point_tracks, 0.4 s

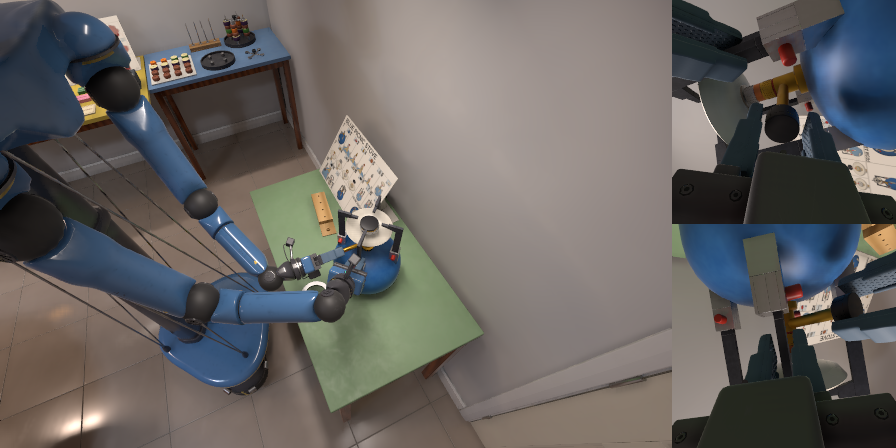R 64 113 923, 35 -36 86, -92 -29 26, 18. L 9 91 980, 92 -34 20, -16 15 98, 40. Base. Camera 1046, -4 -59 -80
0: (343.2, 281.9, 0.819)
1: (362.6, 263.1, 0.918)
2: (350.5, 258.9, 0.928)
10: (302.0, 265.4, 0.957)
11: (336.2, 252.2, 1.010)
12: (339.3, 251.1, 0.951)
base: (0.000, 0.000, 0.000)

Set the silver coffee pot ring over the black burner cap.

0: (342.6, 282.8, 0.814)
1: (362.2, 263.7, 0.913)
2: (350.0, 259.5, 0.923)
10: (299.8, 266.0, 0.955)
11: (334.0, 252.7, 1.008)
12: (337.1, 251.6, 0.949)
